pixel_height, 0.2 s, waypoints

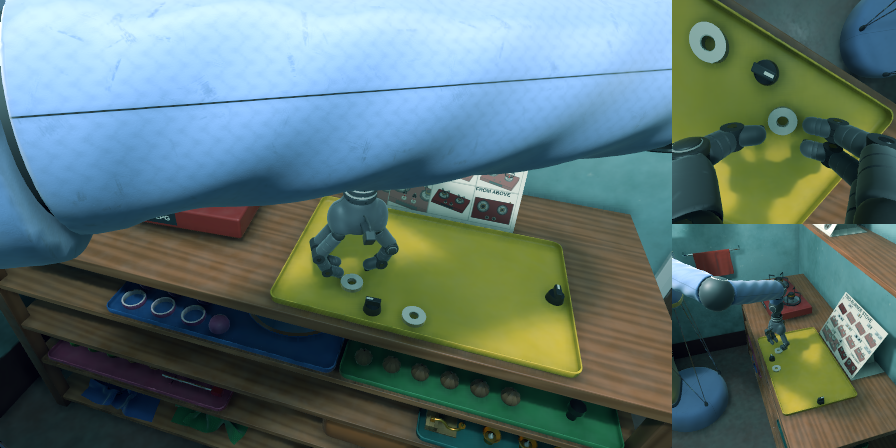R 63 628 661, -1 100 0, -99 -1 -16, 41, tips 0 -33 159, 15 31 160, -15 31 160. Base. Camera 677, 3 61 79, 100 -5 0

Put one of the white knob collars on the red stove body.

R351268049500500500501t500500500i500501500m500501500 B500500500
